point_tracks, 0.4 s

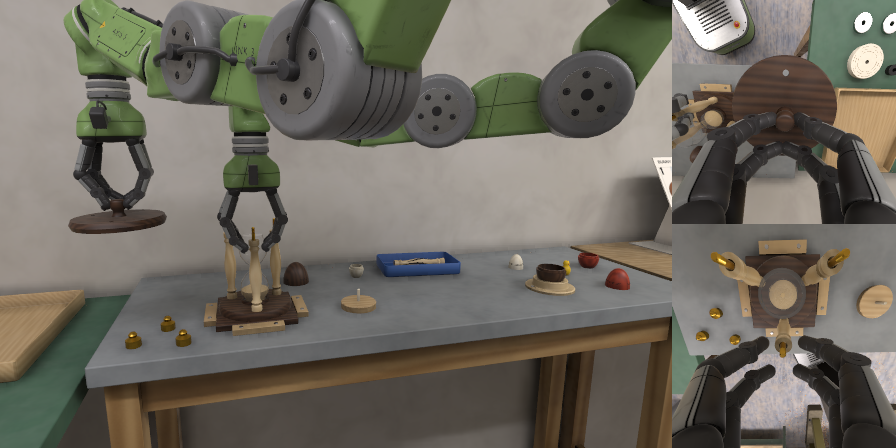R -140 31 756, 0 98 19, 97 -5 23, 31, tips 19 -24 146, 18 24 146, -18 18 145, -18 -18 145. L -340 -39 694, 1 98 20, -97 6 -23, 15, tips 19 16 146, 18 -15 146, -18 -7 143, -18 4 143. Base. Camera 334, -1 -98 -20
0: (250.7, 170.9, 0.732)
1: (238.2, 241.9, 0.750)
2: (268.6, 240.2, 0.761)
3: (0.019, -0.024, 0.146)
4: (0.018, 0.024, 0.146)
5: (-0.018, 0.018, 0.145)
6: (-0.018, -0.018, 0.145)
10: (110.9, 120.2, 0.670)
11: (107.1, 198.8, 0.690)
12: (131.4, 197.8, 0.698)
13: (0.019, 0.016, 0.146)
14: (0.018, -0.015, 0.146)
15: (-0.018, -0.007, 0.143)
16: (-0.018, 0.004, 0.143)
base: (0.000, 0.000, 0.000)

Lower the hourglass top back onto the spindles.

0: (250.6, 166.5, 0.732)
1: (237.9, 237.8, 0.749)
2: (268.8, 236.1, 0.761)
3: (0.019, -0.025, 0.146)
5: (-0.018, 0.023, 0.146)
6: (-0.018, -0.023, 0.146)
10: (111.1, 119.9, 0.670)
11: (112.1, 198.3, 0.691)
12: (126.5, 197.8, 0.696)
13: (0.019, 0.001, 0.140)
14: (0.020, 0.008, 0.135)
15: (-0.018, 0.009, 0.135)
16: (-0.018, -0.012, 0.135)
